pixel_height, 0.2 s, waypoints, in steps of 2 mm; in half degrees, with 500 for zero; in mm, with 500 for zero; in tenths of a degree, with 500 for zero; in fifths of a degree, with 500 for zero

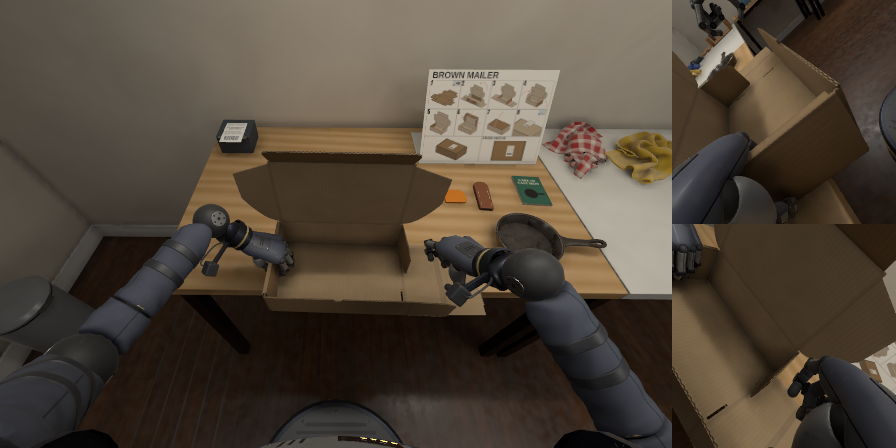R 219 550 299, -2 100 7, -37 -7 92, 36, tips 16 11 115, 15 80 111, 6 43 74, -10 40 66, -21 39 60. L -154 667 366, 4 100 2, -100 4 5, 4, tips 15 -38 123, 19 -56 124, 4 -57 123, -12 -57 120, -28 -57 109. Base. Head 0 52. Camera 1464, 0 79 62, 100 0 0

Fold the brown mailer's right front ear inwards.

R440278455503489502495t500505492i500498497m500500500r500500500l501500501 L277273393498499499497t505469484i500516493m500506497r500502499l501501500 B500500500 E499500
